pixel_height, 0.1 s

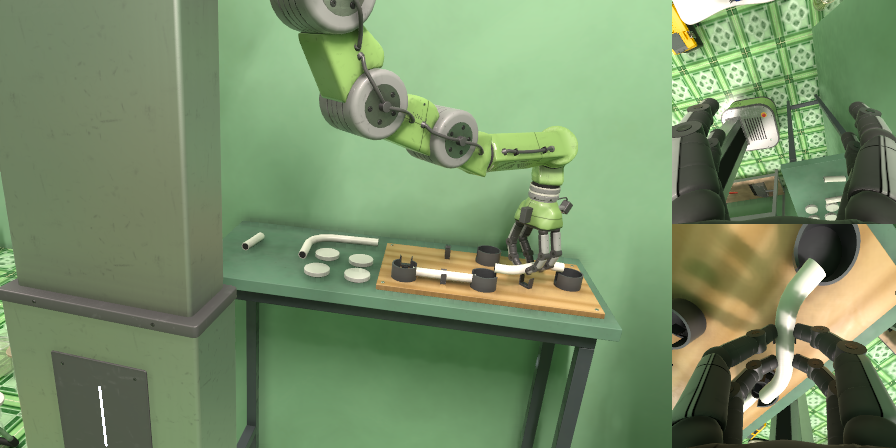R 440 448 1058, -1 100 0, 51 1 -86, 12, tips 19 -12 146, 18 16 146, -18 14 146, -18 -13 145. L -605 286 1229, 0 100 0, 44 0 90, 126, tips 18 74 147, 18 -74 147, -18 -74 147, -18 74 147. Base. Camera 512, 2 34 94, 100 -5 0

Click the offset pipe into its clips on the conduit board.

R528266057498499498488t500539473i500446453m500448454r500550458 L067148226500500500500 B500500500
